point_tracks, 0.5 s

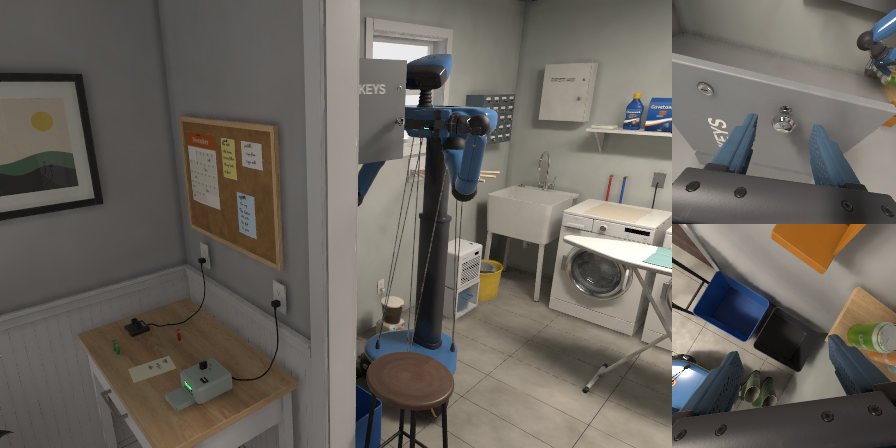R -174 4 2089, -23 97 0, -97 -23 4, 94. L 292 -375 1618, -91 -15 39, -1 94 34, 58. Camera 1770, 0 -95 -30
0: (304.0, 199.1, 2.089)
1: (309.9, 226.5, 2.087)
2: (286.5, 221.1, 2.091)
10: (447.8, 122.7, 1.572)
11: (414.0, 131.4, 1.631)
12: (415.5, 109.7, 1.604)

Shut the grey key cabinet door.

0: (303.9, 199.0, 2.090)
1: (309.9, 226.5, 2.088)
2: (286.5, 221.0, 2.092)
10: (433.2, 121.9, 1.572)
11: (400.9, 126.0, 1.631)
12: (401.4, 115.4, 1.620)
